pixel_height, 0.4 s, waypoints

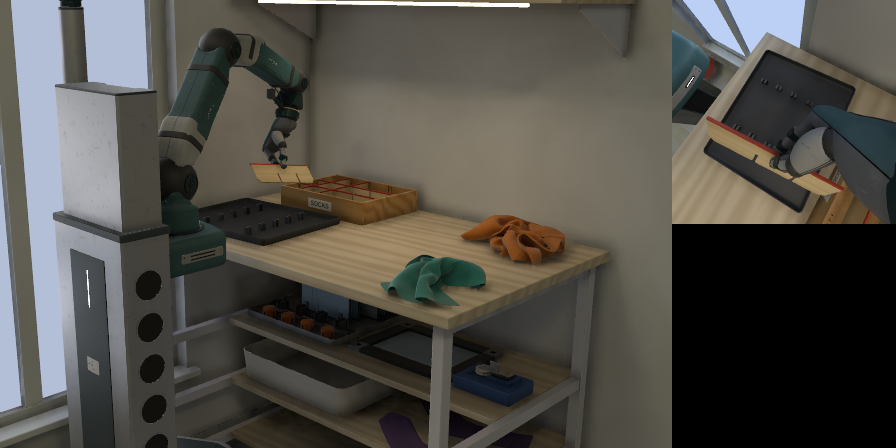R -141 431 2271, 25 66 -71, -60 68 42, 0, tips 15 36 125, 21 51 126, 4 53 124. Base. Camera 587, 0 25 97, 100 -1 0

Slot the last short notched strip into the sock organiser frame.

R296164157501563480499t502508498i500499499m500498499 B500500500
